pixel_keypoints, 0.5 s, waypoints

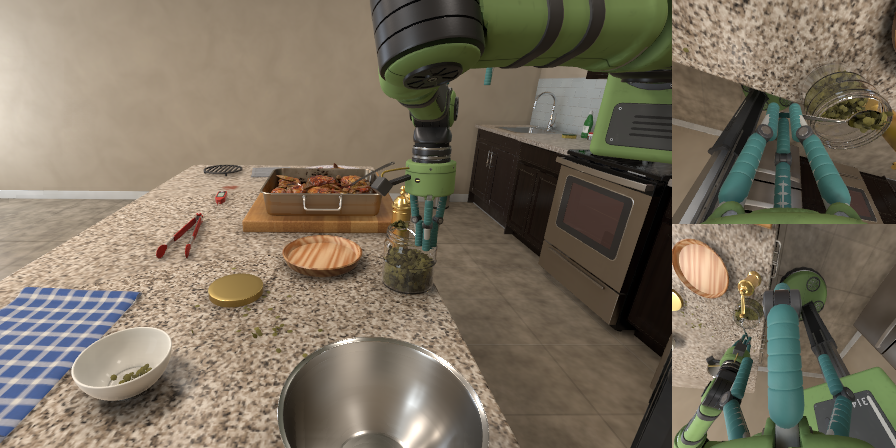R 267 -302 791, -1 93 36, 70 -25 67, 102. L 164 31 660, 2 95 31, -74 -19 64, 15. Camera 403, 1 -93 -36

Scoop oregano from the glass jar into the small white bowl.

R628199500606292497634292502 L592432472579523487588529501
